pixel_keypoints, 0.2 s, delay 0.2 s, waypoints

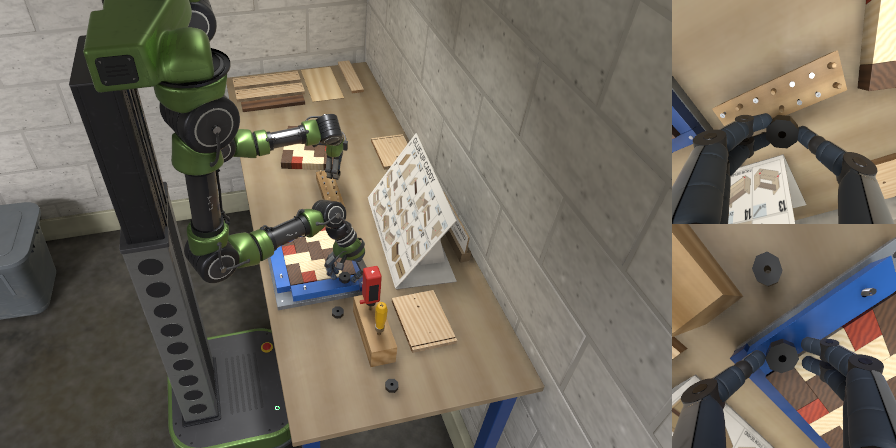R 25 151 1677, -10 72 69, -96 -26 12, 39, tips 0 -30 145, 12 27 146, -12 27 145. L -1 -181 1974, 1 72 70, 28 -67 69, 25, tips 0 21 144, 12 -21 146, -12 -21 146. Base. Camera 1345, 0 -72 -69

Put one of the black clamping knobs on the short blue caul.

R515530501519572506497575490t500496500i500505501m500504500 L478407451481446451478454455t500479491i500519493m500519493 B500500500
